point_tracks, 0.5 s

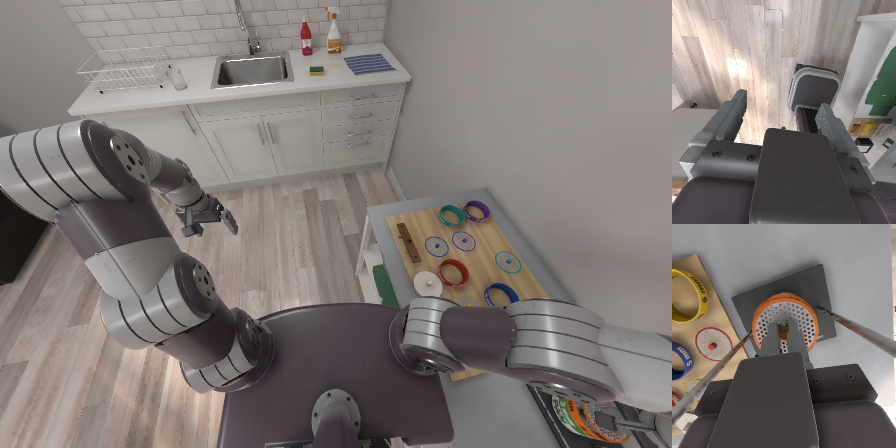R 640 445 514, 28 52 81, 6 83 -55, 14. L -357 19 673, 0 55 83, 100 -5 3, 94. Base. Camera 802, 0 -55 -83
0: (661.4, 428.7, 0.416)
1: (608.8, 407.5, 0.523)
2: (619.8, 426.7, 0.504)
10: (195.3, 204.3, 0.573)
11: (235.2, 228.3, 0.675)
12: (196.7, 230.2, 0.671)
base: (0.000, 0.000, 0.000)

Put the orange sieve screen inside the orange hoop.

0: (650.4, 425.9, 0.432)
1: (603.4, 409.4, 0.534)
2: (609.8, 420.7, 0.523)
10: (195.2, 204.3, 0.573)
11: (235.2, 228.3, 0.674)
12: (196.6, 230.3, 0.671)
